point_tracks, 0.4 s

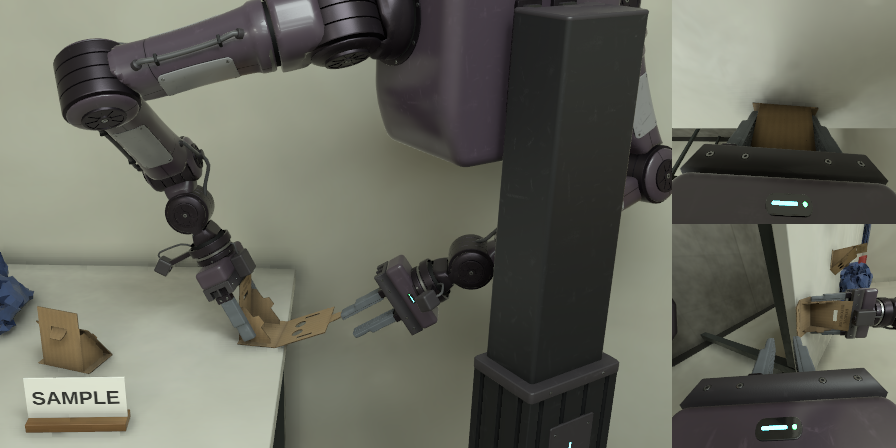R 30 153 1355, -83 46 32, -54 -81 -22, 25. L -132 156 1385, 45 86 23, 18 -34 92, 70. Base. Camera 660, 1 -93 -36
0: (419.5, 286.6, 1.317)
1: (361.7, 331.4, 1.360)
2: (346.3, 308.7, 1.350)
10: (216.5, 256.4, 1.357)
11: (259.8, 308.0, 1.426)
12: (245.0, 332.9, 1.343)
base: (0.000, 0.000, 0.000)

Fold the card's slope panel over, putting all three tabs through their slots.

0: (404.3, 280.7, 1.317)
1: (339.9, 317.3, 1.357)
2: (327.9, 292.7, 1.345)
10: (217.0, 256.5, 1.357)
11: (260.1, 308.4, 1.425)
12: (245.6, 332.7, 1.344)
